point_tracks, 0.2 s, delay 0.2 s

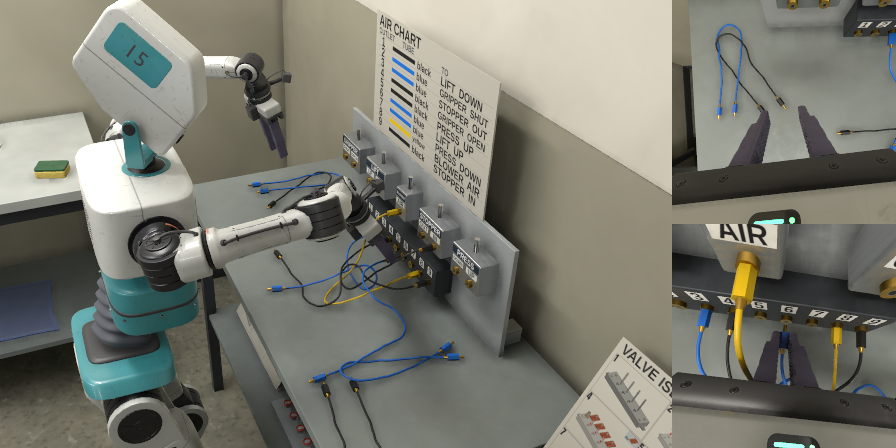R 139 82 1943, 50 61 62, 38 48 -79, 14. L -161 -209 2117, 23 75 62, 51 45 -73, 45. Base. Camera 2010, 1 -85 -52
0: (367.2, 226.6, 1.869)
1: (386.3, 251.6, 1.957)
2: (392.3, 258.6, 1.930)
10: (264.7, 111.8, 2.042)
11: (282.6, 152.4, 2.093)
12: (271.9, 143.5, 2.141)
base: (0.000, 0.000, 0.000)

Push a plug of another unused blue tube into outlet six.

0: (370.9, 225.6, 1.872)
1: (391.2, 252.1, 1.953)
2: (394.7, 256.3, 1.937)
10: (264.7, 111.7, 2.042)
11: (282.6, 152.3, 2.093)
12: (271.8, 143.4, 2.141)
